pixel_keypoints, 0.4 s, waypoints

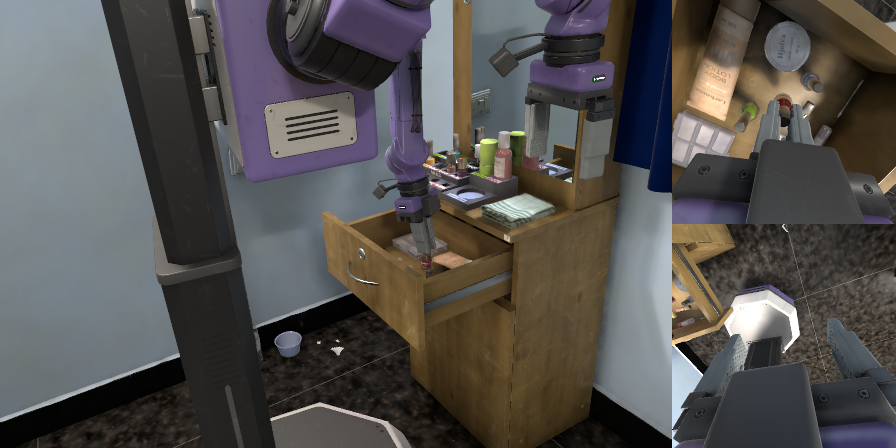R 298 -88 704, 9 90 41, 32 37 -87, 94. L 199 48 1182, 24 93 27, -70 36 -62, 13. Base. Camera 1159, -9 -91 -41

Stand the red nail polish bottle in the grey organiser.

R732259500 L577354538585433541590428534 B500500500
